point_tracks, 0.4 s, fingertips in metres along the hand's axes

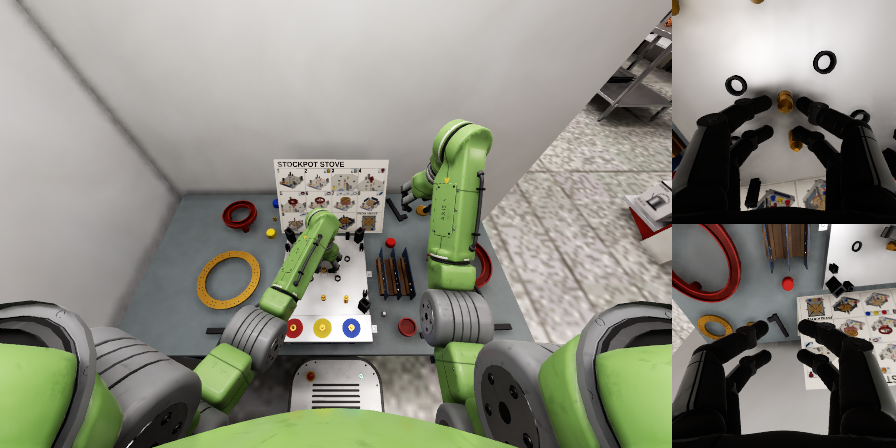R 231 -59 656, 2 32 95, -100 -6 4, 30, tips 18 -23 146, 18 23 147, -18 23 147, -18 -23 147. L -37 145 836, 0 58 82, -96 -22 16, 24, tips 18 20 146, 18 -21 147, -18 -19 146, -18 18 146. Base. Head 0 55. Camera 825, 0 -57 -82
0: (432.6, 181.3, 0.542)
1: (425.5, 202.8, 0.655)
2: (407.7, 201.8, 0.657)
3 thumb: (0.018, -0.023, 0.146)
4 index: (0.018, 0.023, 0.147)
5 middle: (-0.018, 0.023, 0.147)
6 ring: (-0.018, -0.023, 0.147)
10: (323.1, 246.9, 0.738)
11: (318.8, 261.7, 0.839)
12: (330.5, 264.8, 0.832)
13 thumb: (0.018, 0.020, 0.146)
14 index: (0.018, -0.021, 0.147)
15 middle: (-0.018, -0.019, 0.146)
16 ring: (-0.018, 0.018, 0.146)
base: (0.000, 0.000, 0.000)
head: (0.001, 0.961)

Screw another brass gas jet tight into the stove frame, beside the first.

0: (432.3, 181.2, 0.543)
1: (425.3, 202.6, 0.655)
2: (407.4, 201.6, 0.657)
3 thumb: (0.018, -0.023, 0.147)
10: (317.8, 247.6, 0.735)
11: (315.1, 267.6, 0.826)
12: (324.8, 260.2, 0.842)
13 thumb: (0.018, 0.020, 0.147)
14 index: (0.018, -0.020, 0.147)
15 middle: (-0.018, -0.020, 0.146)
16 ring: (-0.018, 0.020, 0.146)
